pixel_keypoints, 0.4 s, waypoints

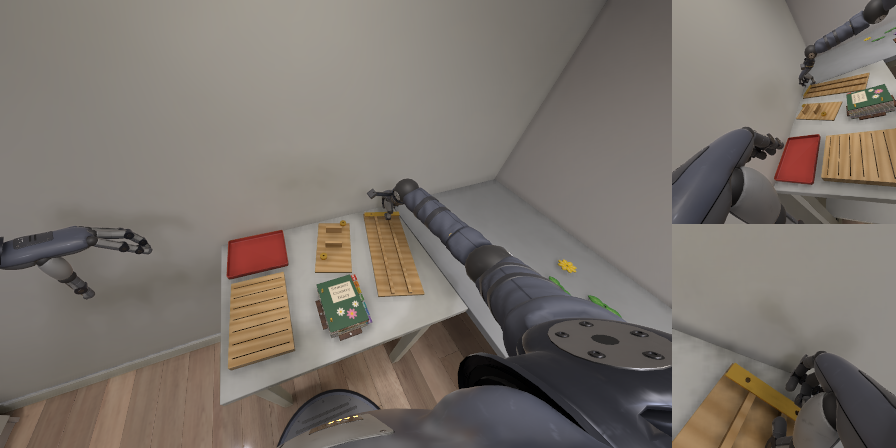R 197 -45 899, 0 68 73, -3 -73 68, 20, tips 17 23 106, 17 71 107, 6 44 74, -10 40 66, -21 39 60. L -435 91 445, 23 60 77, -64 69 -35, 96, tips 15 12 123, 21 -106 124, 4 -106 125, -13 -107 122, -28 -104 102. Base. Camera 671, 0 -68 -74

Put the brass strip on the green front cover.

R550448520547490515545477523t500500500i500500500m500500500r500500499l500500499 L208517499 B500500500
